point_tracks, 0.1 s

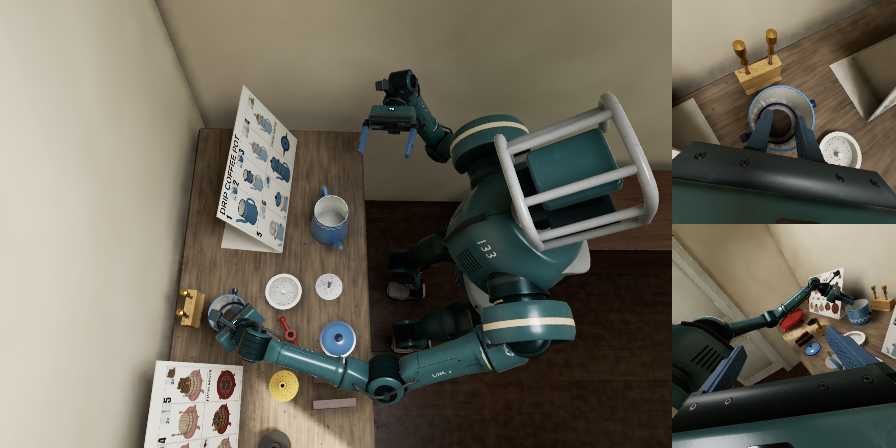R 119 -183 1027, -26 91 -31, -91 -14 38, 110. L -282 241 1088, -49 -12 87, 69 -65 30, 31. Base. Camera 1250, 6 -37 -93
0: (393.4, 109.7, 1.064)
1: (408.4, 151.4, 1.003)
2: (358.4, 147.9, 1.052)
10: (241.3, 329.8, 0.984)
11: (235.4, 307.4, 1.096)
12: (220.5, 321.3, 1.080)
base: (0.000, 0.000, 0.000)

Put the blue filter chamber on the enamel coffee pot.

0: (393.5, 109.6, 1.064)
1: (408.5, 151.4, 1.002)
2: (358.4, 147.9, 1.052)
10: (239.2, 331.2, 0.983)
11: (232.4, 309.2, 1.093)
12: (218.0, 323.7, 1.078)
